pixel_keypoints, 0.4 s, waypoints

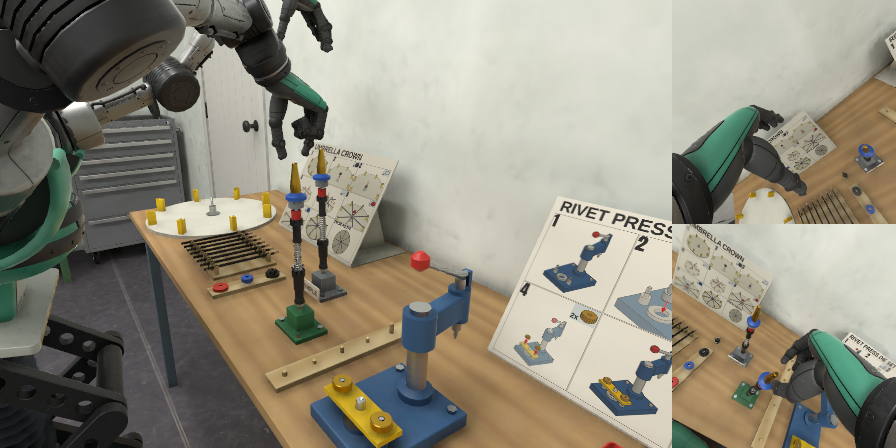R -71 -127 740, -10 89 44, 79 -20 58, 17, tips 15 24 125, 15 70 126, 6 43 74, -10 41 66, -21 39 60. L -70 -386 936, 1 95 32, -90 15 -42, 96, tips 15 12 123, 21 -106 124, 4 -106 125, -13 -107 122, -28 -104 102. Base. Camera 468, -1 -95 -32

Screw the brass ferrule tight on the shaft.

R464327523451433524467429519t500502500i500497500m500500500r500500500l500500500 L465143500
